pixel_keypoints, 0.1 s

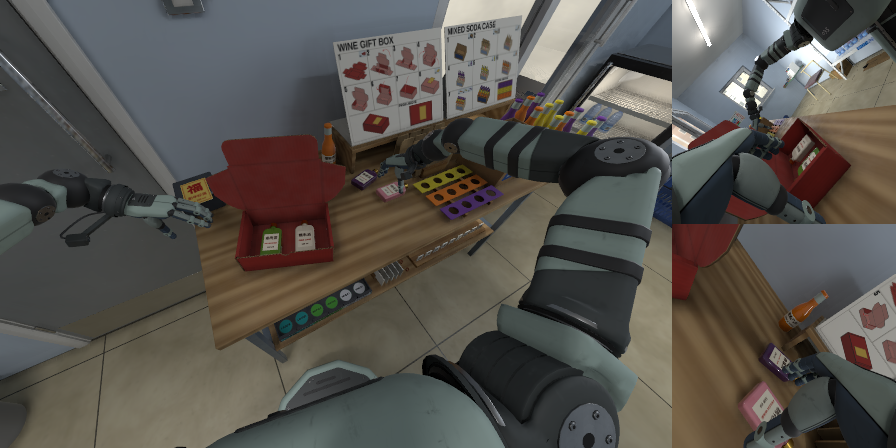R 173 -134 709, 0 62 79, -57 -65 51, 81, tips 13 -7 104, 18 86 105, 3 86 106, -10 86 102. L -336 12 514, 34 54 77, -93 30 21, 81, tips 13 11 103, 18 -89 104, 3 -90 105, -10 -90 102. Base. Camera 1367, 0 -62 -79

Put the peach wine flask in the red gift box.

R564385559564446552547419553t500501500i500500500m500500500r500500500 L300457500t500500500i500500500m500500500r500500500 B500500500
